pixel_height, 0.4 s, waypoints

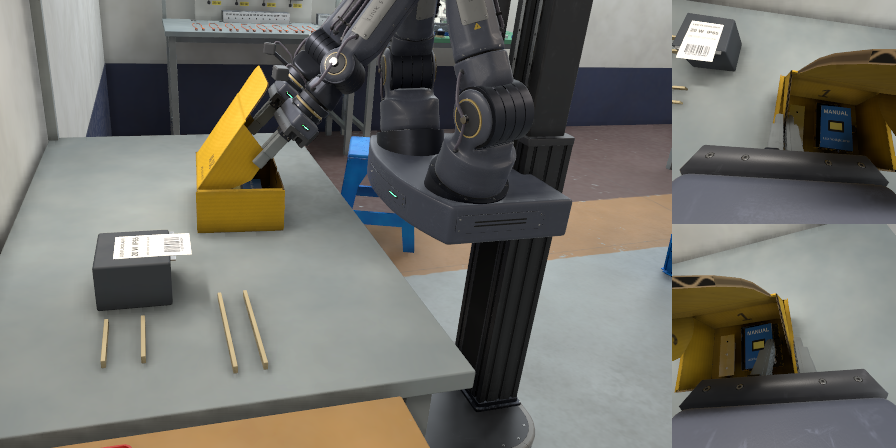R -156 375 1317, -66 74 -13, -14 5 99, 27. L -120 380 1115, -65 74 -15, -26 -4 97, 2. Base. Camera 523, 2 41 91, 100 -6 0

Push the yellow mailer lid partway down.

R266109177502498499506 L259159142500500500498 B500500500
